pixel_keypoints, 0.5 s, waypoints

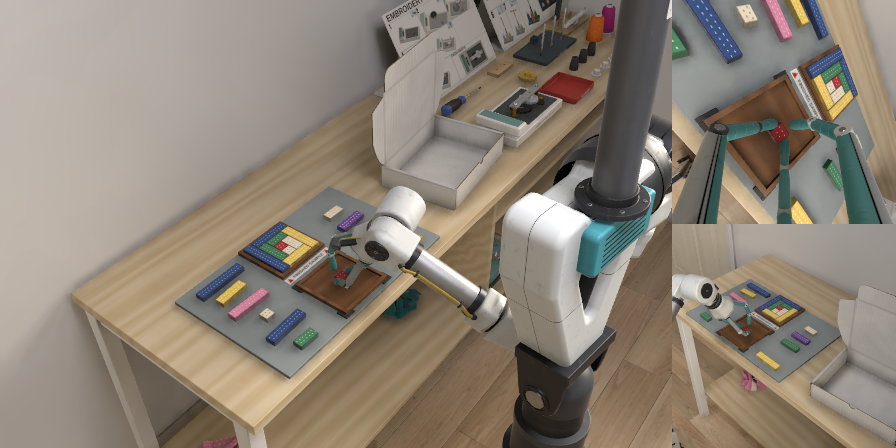R 8 105 1553, -38 43 82, 22 -82 53, 24, tips 0 -18 199, 13 8 199, -18 11 199. Base. Camera 1094, -6 -78 -63

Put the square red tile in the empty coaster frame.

R523542502501585504504563501t500501500i500500500m502498499 B500500500
